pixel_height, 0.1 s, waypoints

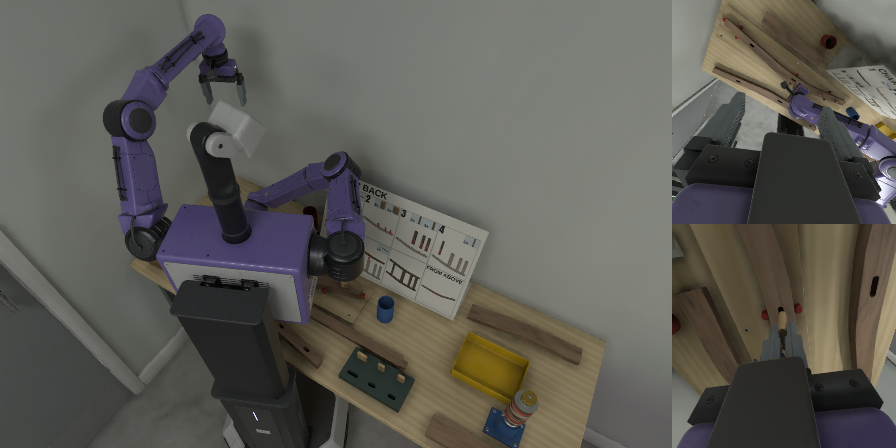R -284 1246 978, 0 100 -5, -53 -5 -84, 9. L -351 755 1155, 0 100 0, 99 0 -14, 94. Base. Camera 1381, -2 76 65, 100 3 0

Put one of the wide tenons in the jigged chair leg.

R267249114507500501491 L225099625 B500500500
